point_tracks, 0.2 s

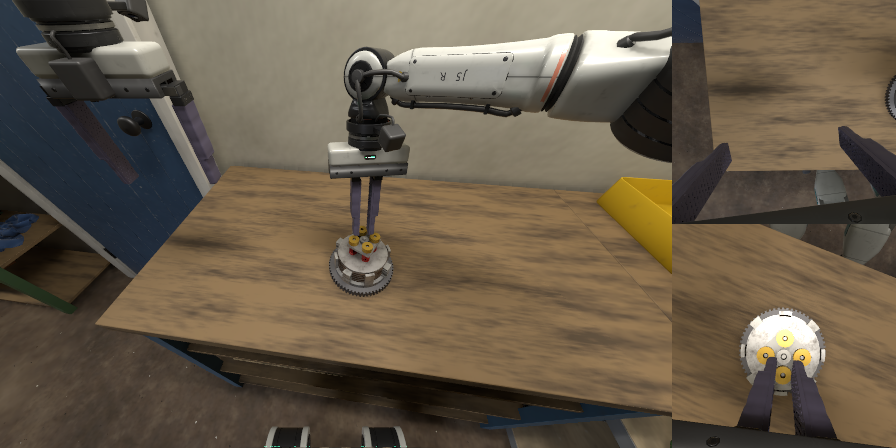R 55 7 458, 2 83 56, -100 7 -6, 18. L -270 -81 364, 0 70 72, 100 0 0, 128. Base. Head 0 46. Camera 456, 0 -70 -72
0: (365.1, 169.9, 0.390)
1: (371.3, 225.7, 0.459)
2: (352.8, 227.0, 0.457)
10: (117.9, 90.2, 0.278)
11: (214.7, 173.0, 0.364)
12: (123.6, 173.0, 0.364)
base: (0.000, 0.000, 0.000)
head: (-0.001, 0.799)

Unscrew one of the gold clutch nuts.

0: (361.0, 171.4, 0.389)
1: (367.2, 224.4, 0.463)
2: (359.7, 228.4, 0.455)
10: (118.0, 90.2, 0.278)
11: (214.8, 173.0, 0.364)
12: (123.7, 173.1, 0.364)
head: (-0.001, 0.796)
